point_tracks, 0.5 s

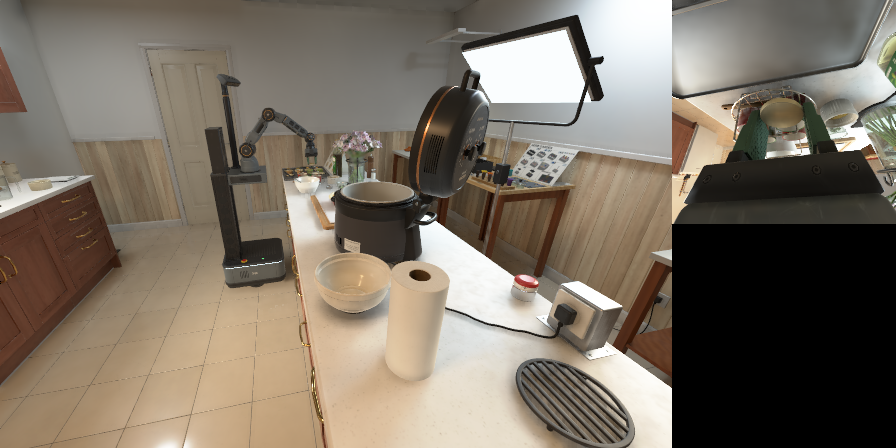R -186 -478 2181, 10 99 7, 98 -11 19, 45. Base. Camera 545, -1 -92 -40
0: (309.5, 146.0, 2.173)
1: (306.9, 161.8, 2.174)
2: (315.2, 161.3, 2.187)
base: (0.000, 0.000, 0.000)

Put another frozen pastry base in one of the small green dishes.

0: (311.1, 144.8, 2.066)
1: (308.5, 161.4, 2.067)
2: (317.0, 160.9, 2.080)
